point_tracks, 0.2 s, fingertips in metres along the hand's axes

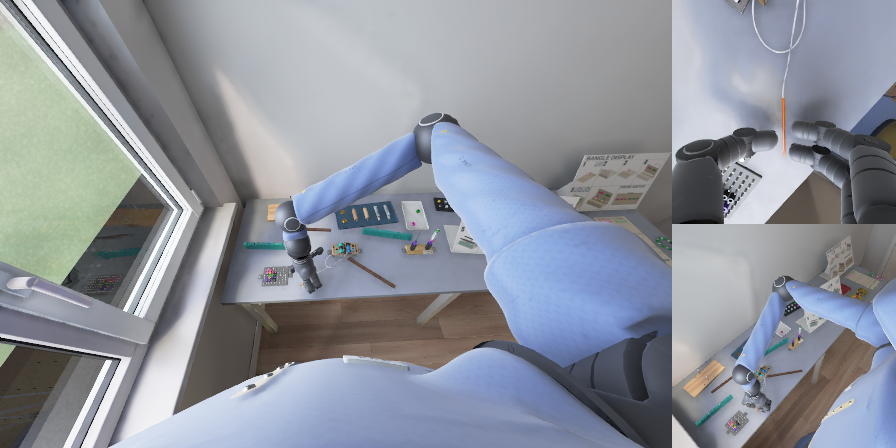R -114 218 882, 1 61 79, 57 65 -50, 13, tips 0 -19 158, 15 17 160, -15 17 159. Camera 844, 0 -61 -79
0: (302.3, 264.2, 0.787)
1: (303.9, 275.1, 0.891)
2: (308.2, 281.6, 0.874)
3 thumb: (0.000, -0.019, 0.158)
4 index: (0.015, 0.017, 0.160)
5 middle: (-0.015, 0.017, 0.159)

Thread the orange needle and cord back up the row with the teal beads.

0: (308.5, 260.8, 0.799)
1: (309.1, 272.1, 0.902)
2: (313.8, 278.2, 0.886)
3 thumb: (0.000, -0.018, 0.158)
